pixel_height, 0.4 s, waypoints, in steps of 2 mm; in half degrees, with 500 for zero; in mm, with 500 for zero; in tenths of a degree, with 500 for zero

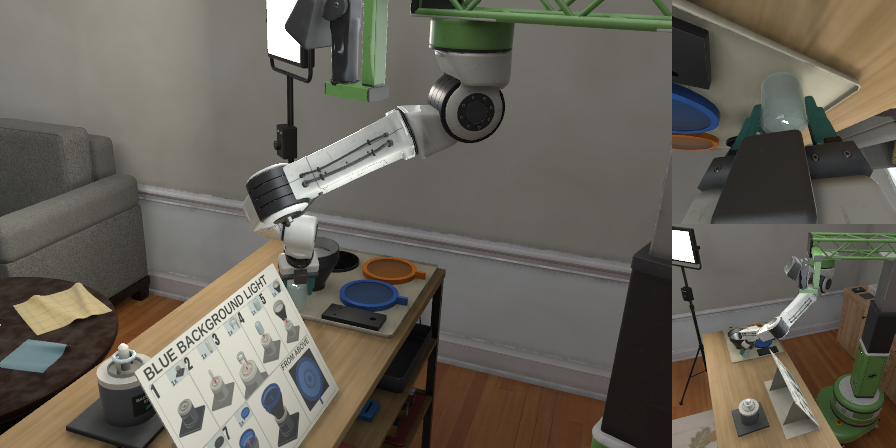R -94 761 1493, -9 90 42, -98 0 -22, 58. Base. Camera 1608, 0 36 93, 100 -1 0

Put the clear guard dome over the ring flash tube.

R295277441500500500490 B500500500
